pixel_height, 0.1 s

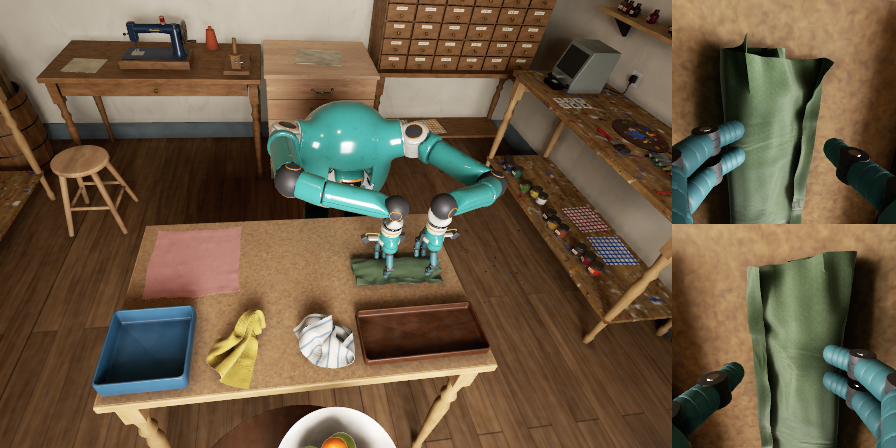R 213 936 811, 0 100 1, -12 0 99, 62, tips 0 -41 145, 12 39 147, -12 39 147. L 345 934 827, -1 100 -1, 14 0 -99, 63, tips 0 40 146, 12 -39 147, -12 -39 147. Base. Camera 1000, 5 69 72, 100 -7 0

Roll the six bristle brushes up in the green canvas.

R382259062500500501508t500496500i500505500m500505500 L420257064500500500508t500504500i500496500m500496500
